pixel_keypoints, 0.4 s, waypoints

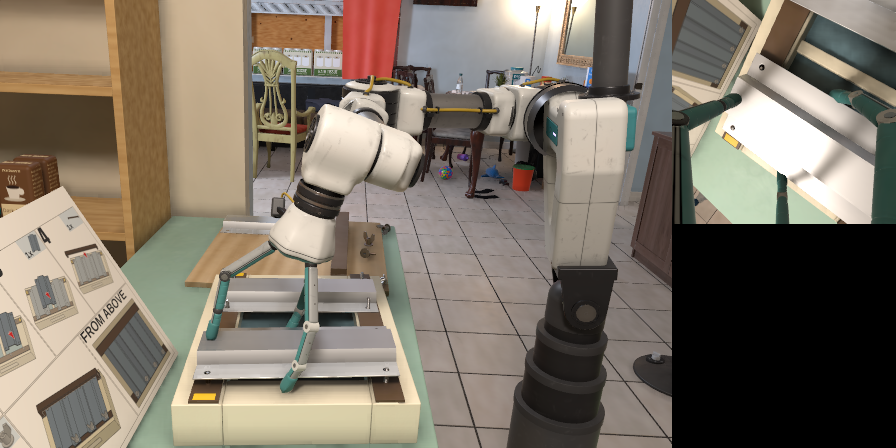R -97 164 751, -35 90 28, 94 32 15, 131, tips 0 -69 201, 65 34 200, -66 35 200. Base. Camera 483, 4 -95 -32

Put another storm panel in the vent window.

R445561498355658499487704501t500483499i511510499m491509499 B500500500
